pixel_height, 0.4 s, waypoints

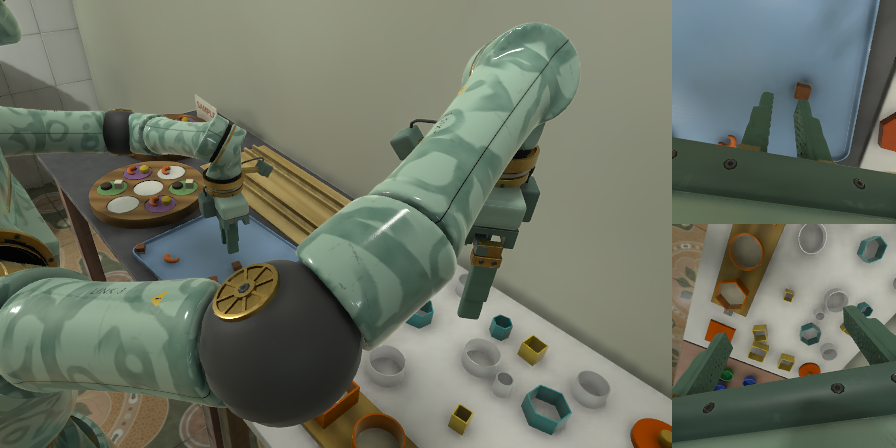R 158 339 391, 0 100 0, 13 0 99, 110. L -174 574 710, -1 100 0, 48 1 -87, 22. Base. Camera 634, 3 59 81, 100 -5 0

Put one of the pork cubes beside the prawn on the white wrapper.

R464266295 L235253044499498499500 B500500500
